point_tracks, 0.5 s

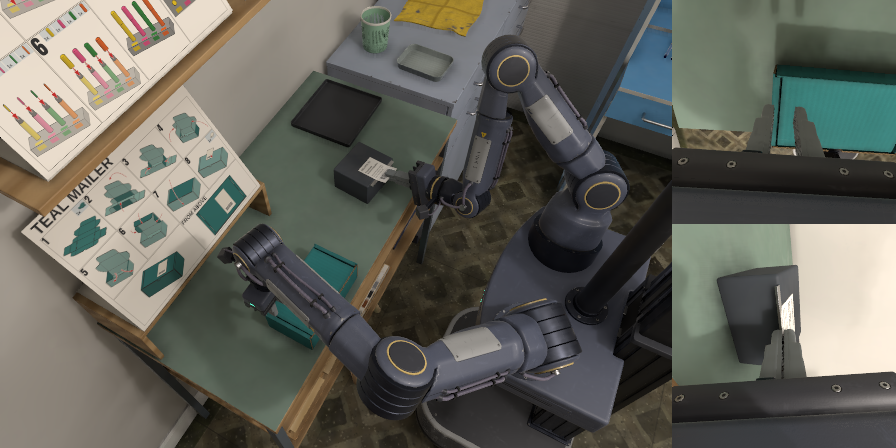R 141 -124 1278, -77 -31 56, -25 -66 -71, 0. L -124 167 1045, 4 56 83, 50 -73 47, 20. Base. Camera 1928, -4 -56 -83
0: (431.6, 187.0, 1.211)
1: (391.0, 177.1, 1.285)
2: (389.6, 171.3, 1.271)
10: (266.8, 276.4, 0.945)
11: (280.9, 295.7, 1.054)
12: (270.2, 311.2, 1.035)
base: (0.000, 0.000, 0.000)

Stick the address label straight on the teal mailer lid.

0: (430.6, 182.3, 1.163)
1: (388.3, 172.5, 1.237)
2: (386.9, 166.5, 1.223)
10: (267.0, 276.1, 0.945)
11: (281.1, 295.5, 1.054)
12: (270.4, 311.0, 1.035)
